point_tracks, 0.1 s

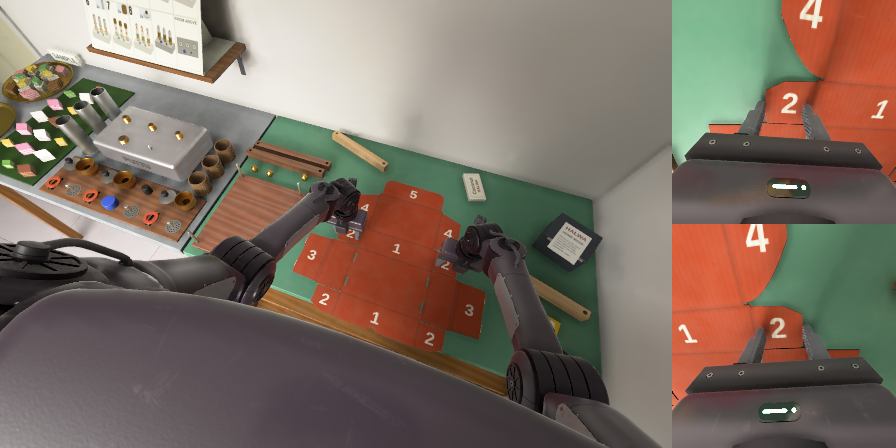R 329 122 884, -4 42 90, 93 35 -12, 53. L 37 26 940, 9 47 88, 94 26 -23, 53. Base. Camera 840, 0 -51 -86
0: (466.3, 250.8, 0.776)
1: (436.3, 260.4, 0.889)
2: (460.9, 269.6, 0.880)
10: (344.6, 211.9, 0.834)
11: (358.2, 234.8, 0.931)
12: (335.8, 228.4, 0.948)
base: (0.000, 0.000, 0.000)

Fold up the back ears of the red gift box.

0: (464.1, 247.2, 0.766)
1: (433.5, 257.2, 0.878)
2: (457.0, 266.1, 0.872)
10: (349.0, 210.6, 0.820)
11: (362.8, 233.8, 0.915)
12: (341.1, 227.7, 0.933)
